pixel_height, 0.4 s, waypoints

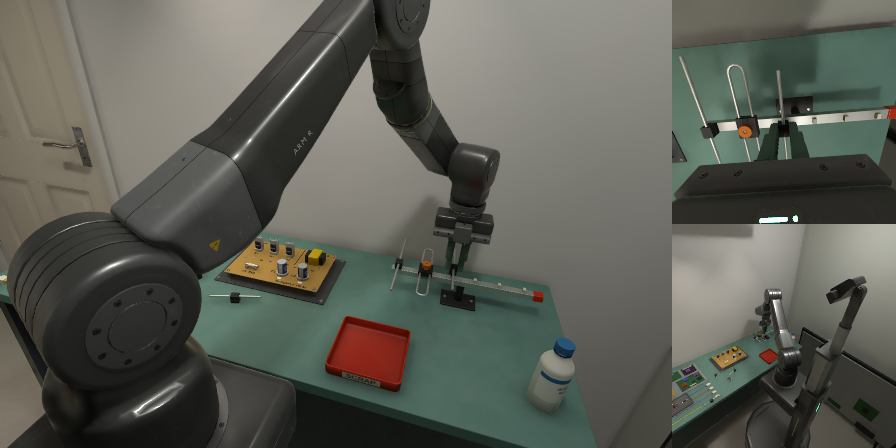R 270 458 680, 0 100 0, 95 0 -30, 14. Base. Camera 549, 1 47 88, 100 -3 0

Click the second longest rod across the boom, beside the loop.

R453266082500500500486
